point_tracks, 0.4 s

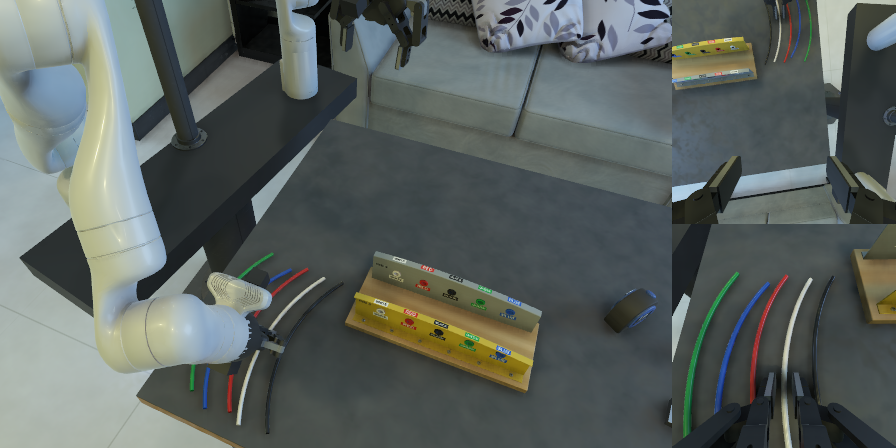R -121 178 789, 20 22 95, 92 30 -26, 18. L 57 -263 745, -7 69 72, -85 -41 32, 85. Camera 741, -1 -65 -76
0: (229.7, 333.0, 0.675)
1: (249.9, 329.2, 0.794)
2: (270.4, 337.6, 0.784)
10: (383.6, -34.1, 0.659)
11: (342.9, 40.0, 0.762)
12: (403.9, 60.9, 0.729)

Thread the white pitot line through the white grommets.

0: (229.6, 333.0, 0.675)
1: (254.6, 331.1, 0.792)
2: (265.5, 335.6, 0.786)
10: (383.6, -34.0, 0.659)
11: (343.0, 40.1, 0.762)
12: (403.9, 60.9, 0.729)
